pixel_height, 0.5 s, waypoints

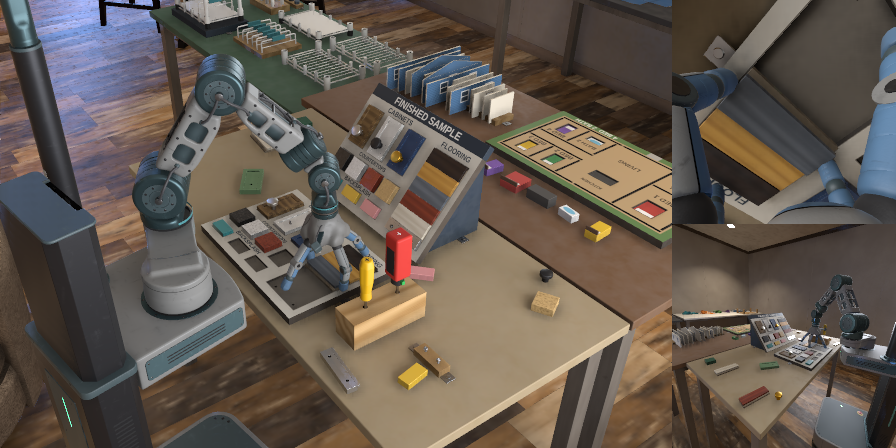R -35 1100 1367, 0 100 0, -57 0 82, 114, tips 0 -67 157, 110 0 149, 0 66 157, -109 0 149. Base. Camera 1137, -1 58 82, 100 1 0

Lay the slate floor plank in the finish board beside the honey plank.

R326268037500500500485t500504500i500500500m500493500 B500500500
